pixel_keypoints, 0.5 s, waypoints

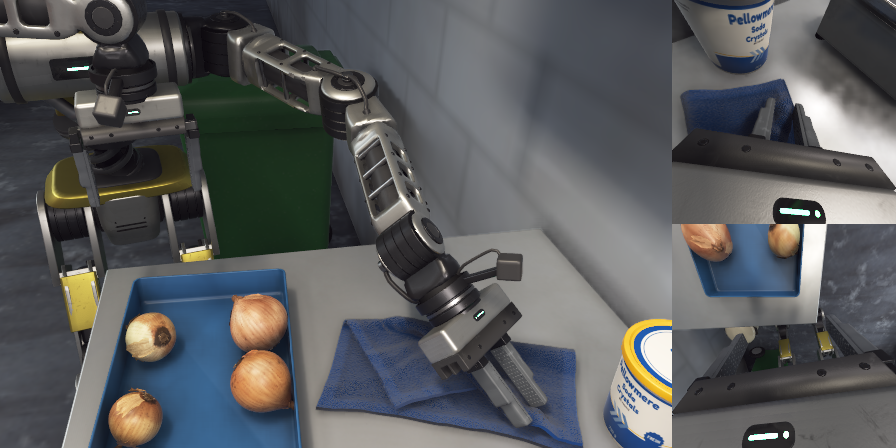R -235 -46 678, -2 83 55, -93 18 -31, 110. L 203 193 587, 58 81 -14, -69 39 -61, 26. Camera 1390, 2 -83 -55

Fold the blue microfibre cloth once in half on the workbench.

R292304500 L620591475678751474699714475
